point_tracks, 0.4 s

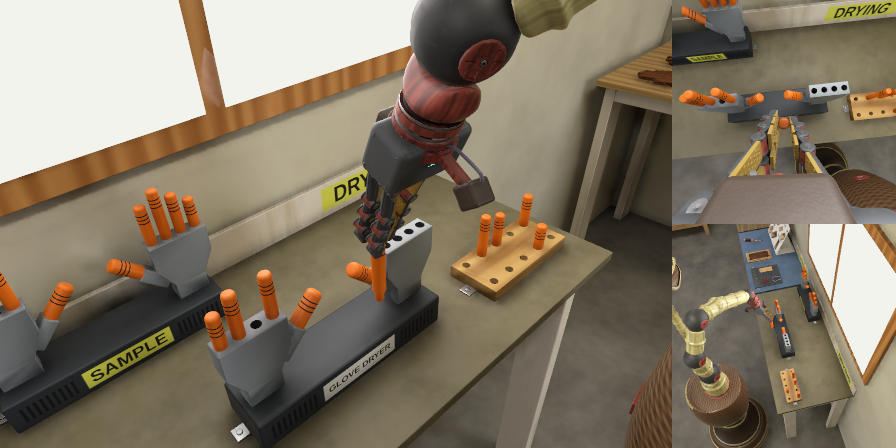R 54 9 591, -16 57 81, 81 -39 44, 17. Base. Camera 651, -8 -81 -57
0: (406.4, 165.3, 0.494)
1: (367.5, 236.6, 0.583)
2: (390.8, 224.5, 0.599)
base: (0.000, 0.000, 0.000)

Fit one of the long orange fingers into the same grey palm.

0: (312.1, 173.7, 0.446)
1: (285.6, 249.4, 0.535)
2: (307.5, 238.1, 0.549)
